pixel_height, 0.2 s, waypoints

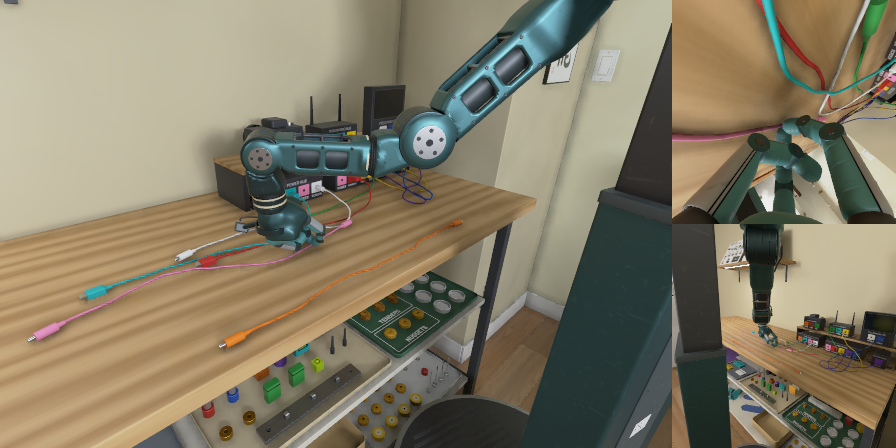R -48 361 690, 44 70 55, 45 -71 54, 11, tips 0 29 105, 7 4 149, -5 3 148. Base. Camera 370, 0 42 91, 100 -1 0

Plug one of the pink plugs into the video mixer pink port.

R307249005499495500502t500500501i489494493m515492489 B500500500
